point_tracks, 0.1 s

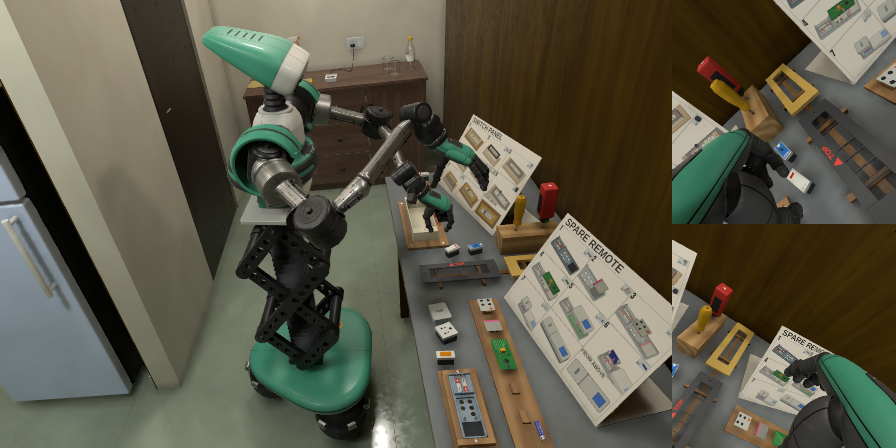R 306 -103 1177, 11 82 56, 99 -4 -13, 96, tips 15 -12 123, 21 106 124, 4 106 125, -13 107 122, -28 104 102. L 322 14 1468, 10 81 57, -99 3 13, 18, tips 15 -24 124, 15 -70 125, 6 -44 75, -10 -40 66, -21 -39 60. Base. Camera 993, -10 -82 -56
0: (458.8, 138.0, 1.110)
1: (433.3, 183.2, 1.185)
2: (480.7, 181.0, 1.170)
3: (0.015, -0.012, 0.123)
4: (0.021, 0.106, 0.124)
5: (0.004, 0.106, 0.125)
6: (-0.013, 0.107, 0.122)
7: (-0.028, 0.104, 0.102)
10: (438.9, 195.1, 1.399)
11: (431.7, 227.8, 1.470)
12: (444.0, 227.4, 1.465)
13: (0.015, -0.024, 0.124)
14: (0.015, -0.070, 0.125)
15: (0.006, -0.044, 0.075)
16: (-0.010, -0.040, 0.066)
17: (-0.021, -0.039, 0.060)
base: (0.000, 0.000, 0.000)

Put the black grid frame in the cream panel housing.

0: (458.8, 137.5, 1.111)
1: (433.2, 182.8, 1.186)
2: (480.6, 180.5, 1.171)
10: (438.9, 194.9, 1.400)
11: (431.7, 227.6, 1.471)
12: (444.0, 227.2, 1.466)
15: (0.006, -0.043, 0.075)
base: (0.013, -0.049, 0.040)
